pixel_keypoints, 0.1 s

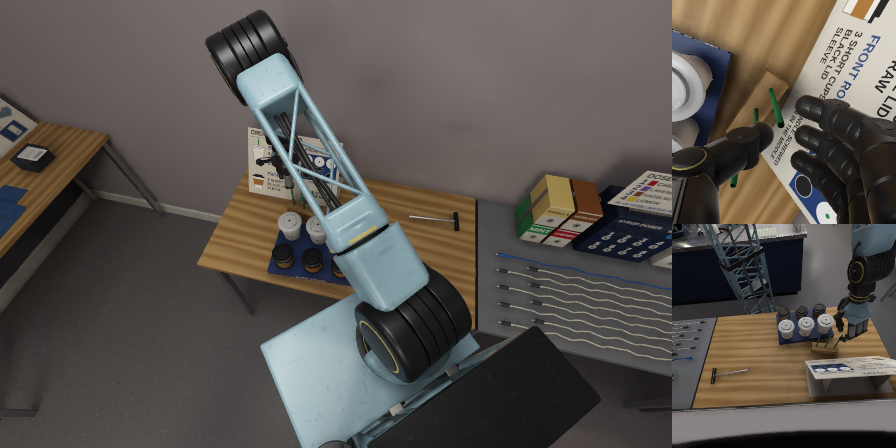R -185 -180 1240, -2 40 91, -17 -90 39, 19, tips 0 -22 175, 30 19 178, 0 21 178, -30 19 178. Base. Camera 1176, 0 -54 -84

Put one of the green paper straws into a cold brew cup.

R450411517454440517453432513t500500500i500500500m500499500r500500500 B500500500
